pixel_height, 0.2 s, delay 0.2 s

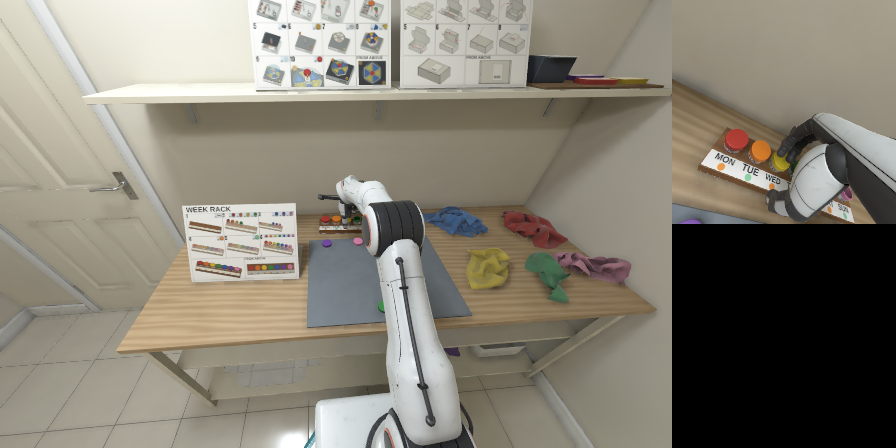R 49 662 857, 0 100 5, 14 -5 99, 59, tips 21 26 177, 33 106 178, 9 106 178, -14 57 94, -30 56 84. Base. Camera 736, 0 63 78, 100 0 0

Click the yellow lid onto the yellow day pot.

R347216103495506500509t500498500i500505500m500506501r500500499l500501499 B500500500
